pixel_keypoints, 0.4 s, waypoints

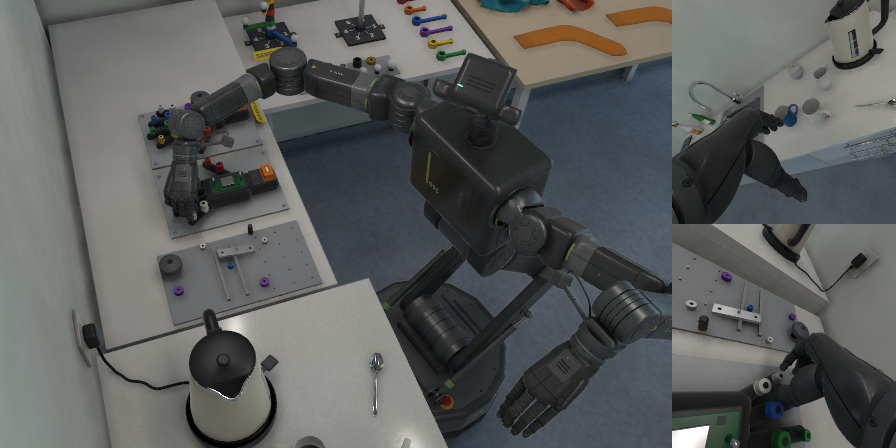R -357 -29 1728, -4 66 75, -9 75 -66, 10, tips 15 29 124, 15 65 125, 7 44 74, -10 40 66, -21 39 60. L 318 282 1132, -4 62 79, 83 -42 37, 96, tips 15 12 123, 21 -106 124, 4 -106 125, -13 -107 122, -28 -104 102. Base. Camera 2250, 4 -62 -78

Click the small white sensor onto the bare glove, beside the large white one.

R351430500358476498355486501t500505500i501496500m500500499r500501500l500500500 L713706500
